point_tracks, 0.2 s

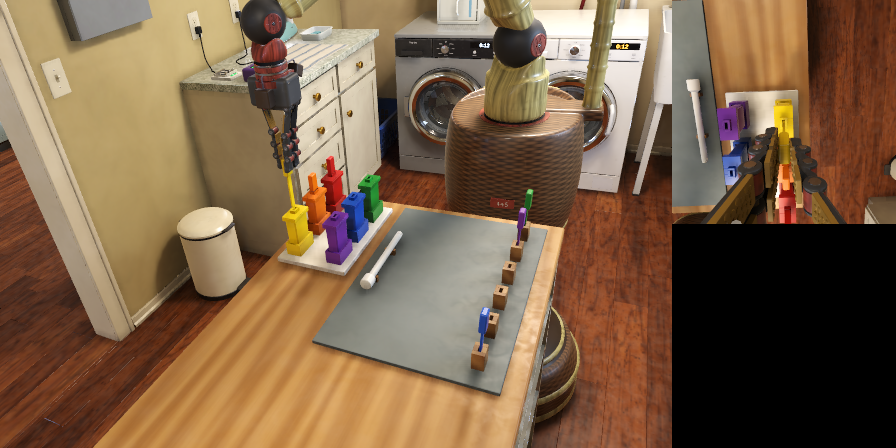R -104 -134 1125, 10 85 53, -89 -16 42, 11. Base. Camera 708, -10 -84 -53
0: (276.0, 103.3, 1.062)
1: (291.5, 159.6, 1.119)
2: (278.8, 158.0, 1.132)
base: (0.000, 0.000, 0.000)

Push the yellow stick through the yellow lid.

0: (276.1, 104.1, 1.064)
1: (289.4, 159.9, 1.123)
2: (281.1, 158.9, 1.131)
